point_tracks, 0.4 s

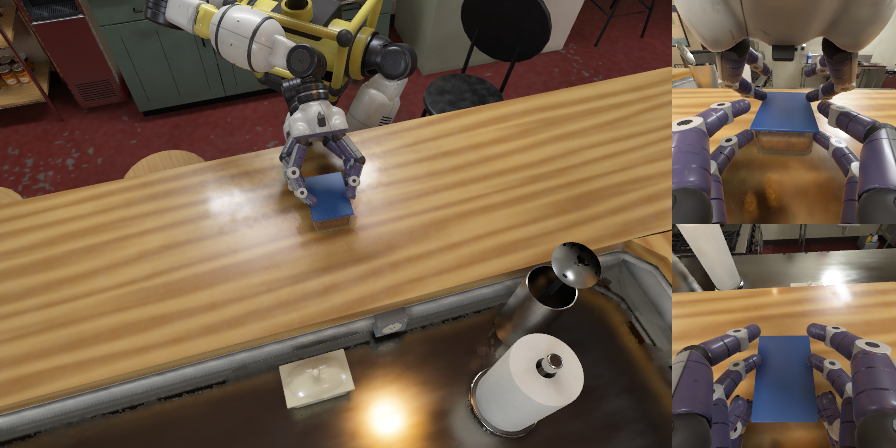R -16 -78 1210, 17 98 12, -98 18 -12, 75, tips 29 -50 234, 29 50 235, -29 55 235, -29 -55 235. L -35 -126 1302, 26 87 -43, -97 22 -14, 110, tips 30 68 235, 29 -68 235, -29 -68 235, -29 67 234. Camera 2152, 0 -55 -83
0: (320.8, 147.6, 1.196)
1: (346.5, 190.1, 1.216)
2: (310.9, 196.5, 1.205)
3: (0.029, -0.050, 0.234)
4: (0.029, 0.050, 0.235)
5: (-0.029, 0.055, 0.235)
6: (-0.029, -0.055, 0.235)
10: (312.4, 144.5, 1.353)
11: (300.0, 183.0, 1.293)
12: (344.8, 173.5, 1.311)
13: (0.030, 0.068, 0.235)
14: (0.029, -0.068, 0.235)
15: (-0.029, -0.068, 0.235)
16: (-0.029, 0.067, 0.234)

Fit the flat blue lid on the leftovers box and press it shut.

0: (320.4, 147.7, 1.197)
1: (346.2, 190.1, 1.217)
2: (310.5, 196.6, 1.206)
3: (0.029, -0.051, 0.234)
4: (0.029, 0.051, 0.235)
5: (-0.029, 0.010, 0.221)
6: (-0.029, -0.010, 0.221)
10: (311.9, 144.5, 1.353)
11: (306.7, 181.5, 1.296)
12: (337.2, 175.1, 1.308)
13: (0.030, 0.046, 0.232)
14: (0.029, -0.038, 0.231)
15: (-0.029, -0.037, 0.231)
16: (-0.029, 0.036, 0.231)
